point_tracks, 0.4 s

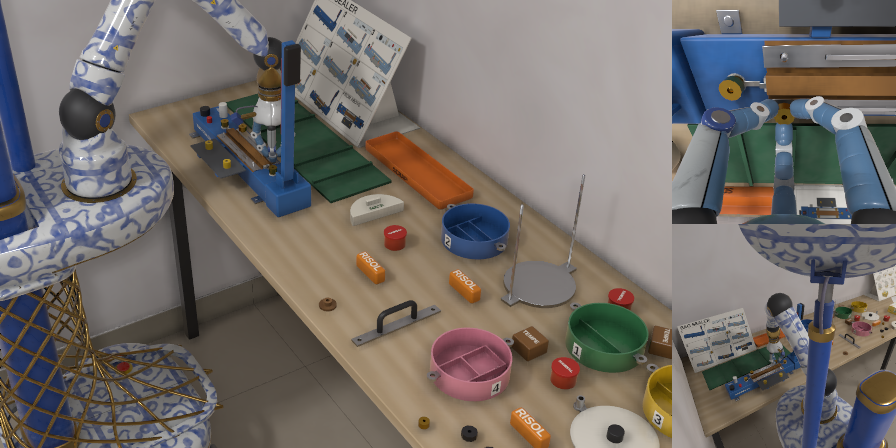R -148 -167 2264, -1 83 56, -2 -56 83, 14, tips 0 -15 146, 13 8 146, -13 8 146. Base. Camera 1245, 0 -82 -58
0: (270.7, 106.5, 2.197)
1: (272.0, 155.8, 2.250)
2: (272.5, 148.6, 2.278)
3: (0.000, -0.015, 0.146)
4: (0.013, 0.008, 0.146)
5: (-0.013, 0.008, 0.146)
base: (0.000, 0.000, 0.000)

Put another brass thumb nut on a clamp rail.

0: (268.1, 104.3, 2.207)
1: (272.0, 153.8, 2.256)
2: (272.4, 150.2, 2.274)
3: (0.000, -0.006, 0.142)
4: (0.003, 0.001, 0.140)
5: (-0.004, 0.002, 0.140)
